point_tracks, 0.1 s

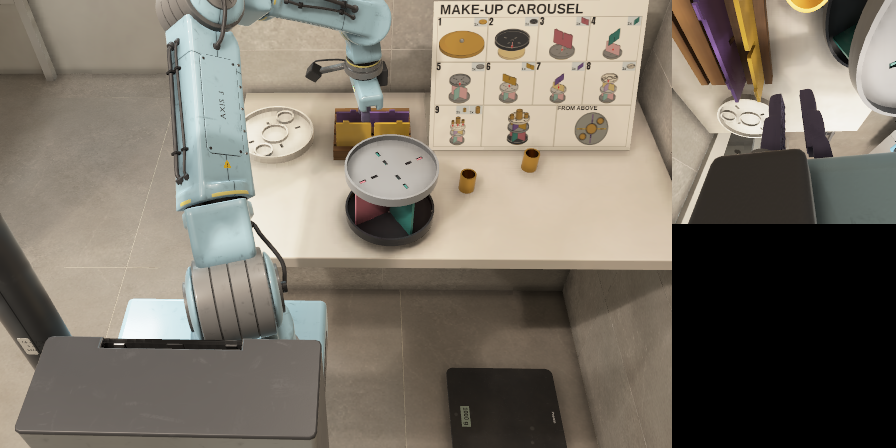R 53 -221 1319, 3 67 74, 17 73 -66, 15. Camera 996, -3 -66 -75
0: (362.4, 54.9, 1.230)
1: (360.7, 102.5, 1.331)
2: (364.3, 113.8, 1.307)

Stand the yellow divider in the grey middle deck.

0: (359.9, 56.3, 1.266)
1: (360.0, 102.2, 1.368)
2: (360.8, 113.5, 1.344)
